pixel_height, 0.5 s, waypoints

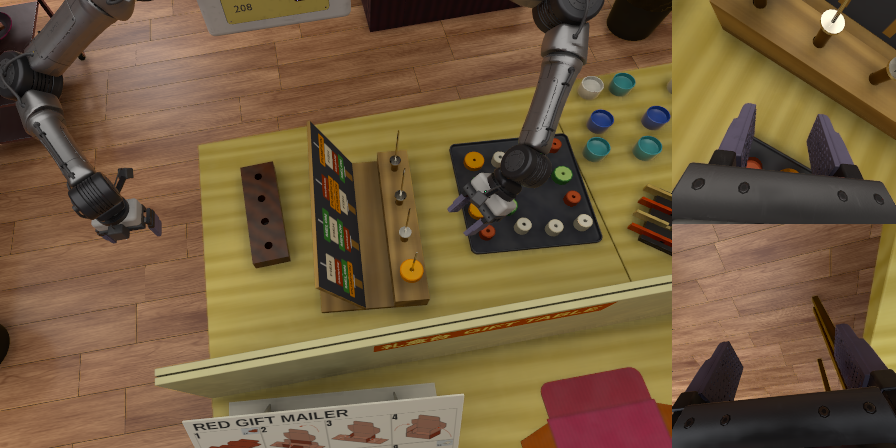R -519 959 428, 0 100 0, 99 0 15, 94. L 233 944 432, -59 75 -30, -46 0 89, 54. Base. Camera 1047, -5 91 41, 100 5 0

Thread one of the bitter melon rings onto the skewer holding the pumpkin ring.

R134230088500500500500 L482176063500457501500 B500500500
